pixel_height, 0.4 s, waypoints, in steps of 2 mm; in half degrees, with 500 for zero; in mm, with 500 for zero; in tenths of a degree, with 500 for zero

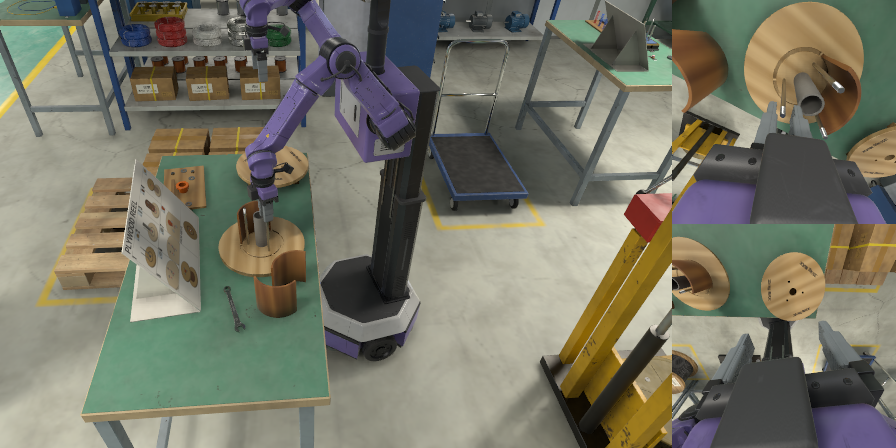R -229 685 1547, 0 100 0, -30 0 95, 94. L -179 955 1134, 1 100 0, -49 0 87, 22. Base. Camera 1981, 2 66 75, 100 -3 0

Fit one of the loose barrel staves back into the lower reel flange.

R259070648 L267205537500498500520 B500500500
